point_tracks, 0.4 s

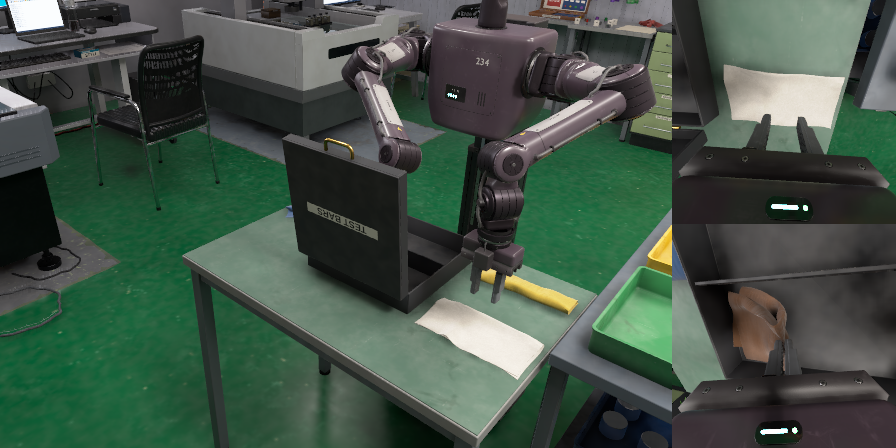R 65 71 1410, -22 78 59, 74 53 -41, 3. L 307 140 1165, -1 87 48, 73 34 -59, 37. Base. Camera 797, 1 -88 -48
0: (373.7, 213.5, 1.339)
1: (357.6, 248.9, 1.414)
2: (364.6, 253.8, 1.405)
10: (493.0, 240.7, 1.107)
11: (496.9, 296.5, 1.148)
12: (472.2, 285.2, 1.182)
base: (0.000, 0.000, 0.000)

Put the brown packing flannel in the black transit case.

0: (378.5, 221.5, 1.339)
1: (361.6, 255.8, 1.416)
2: (368.1, 260.7, 1.407)
10: (492.9, 240.7, 1.107)
11: (496.8, 296.6, 1.148)
12: (472.2, 285.3, 1.182)
